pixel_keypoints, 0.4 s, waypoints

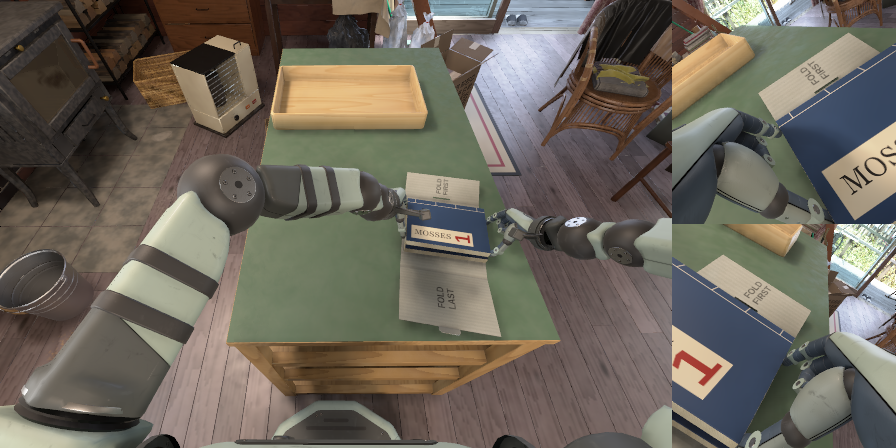R 354 27 708, -37 48 80, 20 -80 57, 53, tips 12 -7 102, 14 81 106, 5 37 63, -8 34 56. L 161 -16 739, 36 59 72, -18 81 -57, 59, tips 15 9 104, 13 -89 104, 5 -37 63, -9 -33 55. Base. Head 0 54. Camera 1458, 0 -58 -81

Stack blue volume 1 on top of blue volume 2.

R698476500652535502650499497t504501500i500497500m500500501r500500500 L554440499566508502567473497t505500500i499497499m500500501r500500501 B500500500
